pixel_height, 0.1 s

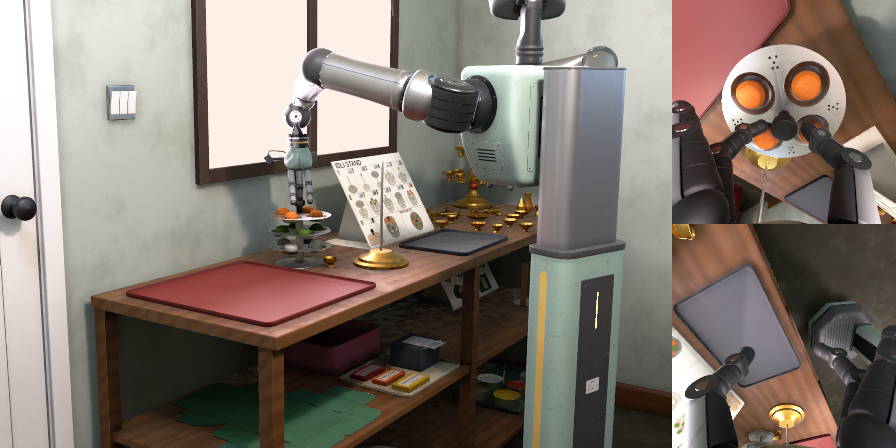R 514 331 2613, 1 100 0, 58 -1 -81, 69, tips 0 -44 145, 23 102 129, 0 43 146, -23 100 131. L -104 344 2368, 1 100 1, -13 -1 99, 38, tips 0 29 145, 23 -99 132, 0 -27 146, -23 -101 131. Base. Camera 532, 0 17 98, 100 0 0

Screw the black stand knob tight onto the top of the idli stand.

R500183201500500500501t500500500i500500500m500500501r500503497 L298198187499446500499t500500500i500496496m500500500r500498498 B500500500
